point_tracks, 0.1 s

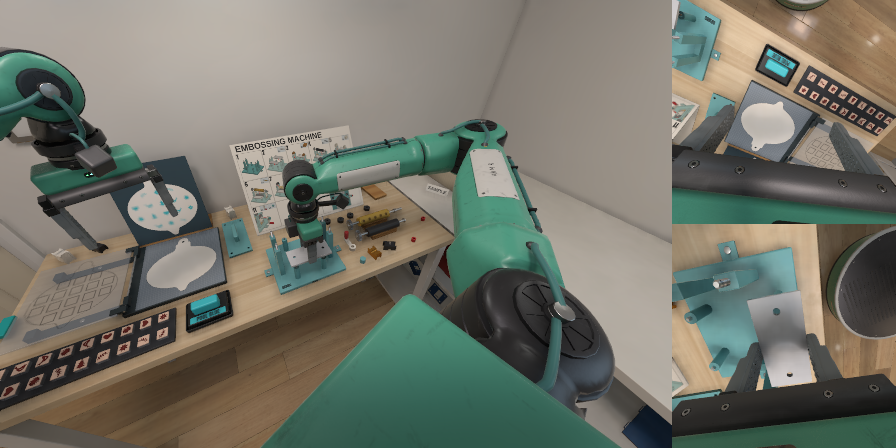R -73 70 623, 0 75 67, 42 60 -68, 51. L -348 0 407, 0 75 66, -72 45 -52, 110. Base. Camera 570, 0 -75 -66
0: (303.3, 214.3, 0.543)
1: (302.8, 240.7, 0.647)
2: (312.1, 259.0, 0.599)
10: (83.5, 157.6, 0.328)
11: (83.9, 241.6, 0.373)
12: (173.1, 207.1, 0.441)
base: (0.000, 0.000, 0.000)

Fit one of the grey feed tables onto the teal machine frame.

0: (303.8, 218.0, 0.550)
1: (303.6, 244.6, 0.651)
2: (311.6, 260.4, 0.610)
10: (83.1, 157.9, 0.327)
11: (83.7, 241.9, 0.373)
12: (172.9, 207.3, 0.440)
